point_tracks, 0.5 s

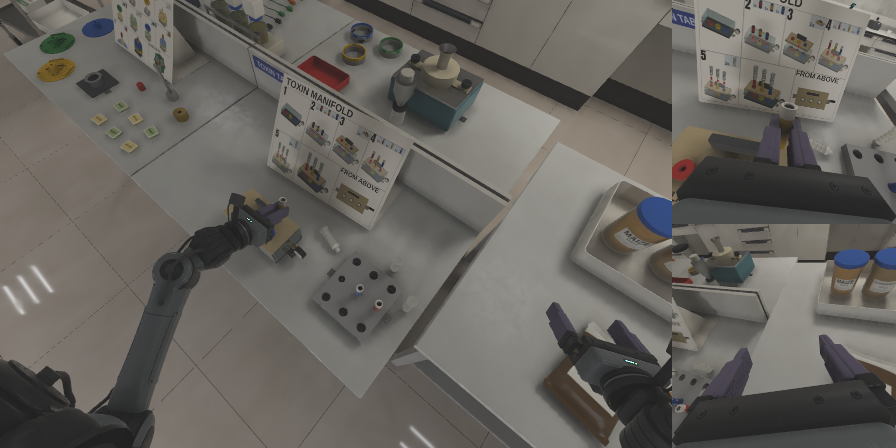R 441 172 538, 24 -43 87, 96 26 -14, 94. L -142 -36 786, 57 -42 70, 78 54 -31, 15. Base. Head 29 63. Camera 836, 0 -46 -89
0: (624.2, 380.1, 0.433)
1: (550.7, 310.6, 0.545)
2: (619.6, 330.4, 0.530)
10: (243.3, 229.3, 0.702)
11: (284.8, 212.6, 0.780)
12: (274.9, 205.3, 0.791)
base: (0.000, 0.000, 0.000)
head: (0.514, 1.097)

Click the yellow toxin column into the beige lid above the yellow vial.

0: (623.9, 380.1, 0.433)
1: (550.4, 310.6, 0.545)
2: (619.3, 330.4, 0.530)
10: (225.0, 247.9, 0.726)
11: (265.8, 219.9, 0.778)
12: (260.4, 215.5, 0.784)
head: (0.516, 1.097)
